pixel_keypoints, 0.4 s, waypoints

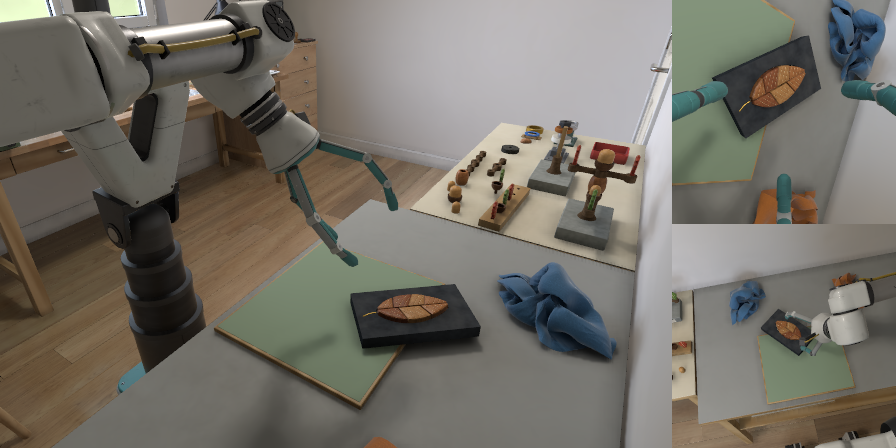R 32 12 658, 59 73 36, 59 -8 -80, 116, tips 0 -64 200, 56 32 200, -56 32 200. Camera 515, 0 -87 -50

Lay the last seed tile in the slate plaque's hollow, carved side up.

R463415492481512524557496456t500472499i525515499m475514499
